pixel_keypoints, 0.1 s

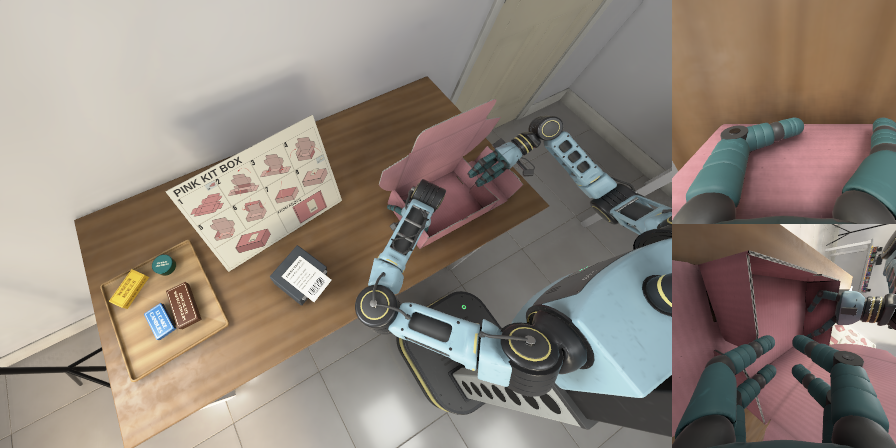R 439 -145 953, -72 59 36, -49 -7 -87, 17, tips 19 -17 131, 19 17 131, -19 17 131, -19 -17 131. L 233 14 966, 2 38 92, -48 -81 34, 65, tips 19 91 116, 19 10 115, -19 7 116, -19 91 115. Base. Camera 898, 1 -42 -91

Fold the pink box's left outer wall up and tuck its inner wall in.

R670395512636436516635430503t502485502i500500500m500500500r500476503 L578486520562492519579528514t500501500i500500500m500494505r500497502 B500500500
